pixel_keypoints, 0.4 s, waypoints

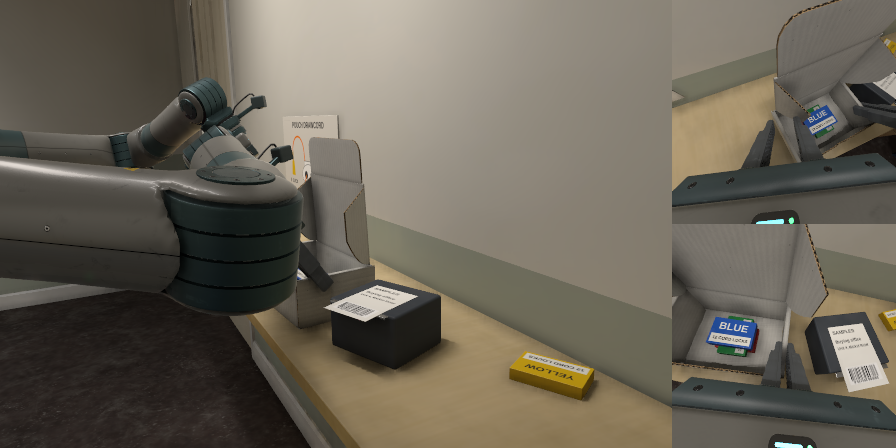R -24 90 820, 55 70 45, 49 17 -86, 8. L -97 -29 1001, 60 78 18, 14 11 -98, 35. Base. Camera 336, -4 -98 -21

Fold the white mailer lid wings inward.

R441511504482586498487591507 L395346477434425469431424494 B500500500
